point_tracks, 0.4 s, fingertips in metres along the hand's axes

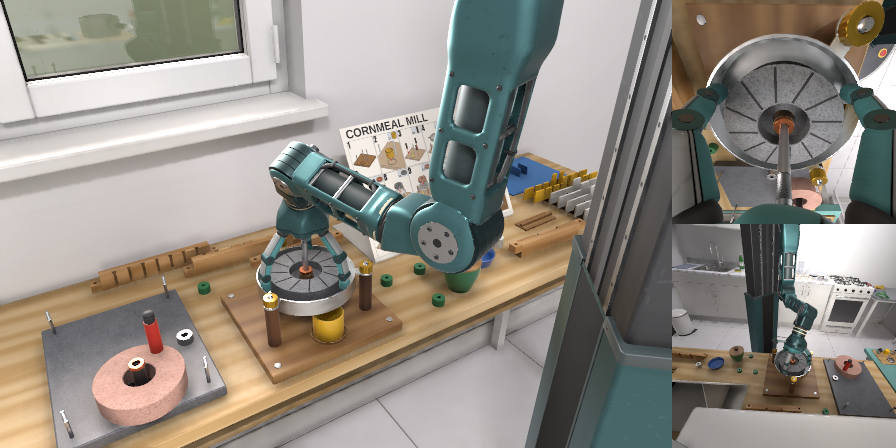R -55 85 955, 2 87 49, 1 49 -87, 139, tips 0 -78 153, 68 39 152, -67 39 152. Base. Camera 633, -2 -87 -50
0: (301.6, 211.7, 0.896)
1: (306.5, 246.5, 1.024)
2: (303.1, 297.0, 0.886)
3 thumb: (0.000, -0.078, 0.153)
4 index: (0.068, 0.039, 0.152)
5 middle: (-0.067, 0.039, 0.152)
base: (0.000, 0.000, 0.000)

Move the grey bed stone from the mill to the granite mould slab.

0: (301.8, 215.1, 0.899)
1: (306.3, 252.4, 1.018)
2: (303.4, 296.0, 0.899)
3 thumb: (0.000, -0.072, 0.153)
4 index: (0.058, 0.034, 0.153)
5 middle: (-0.060, 0.035, 0.153)
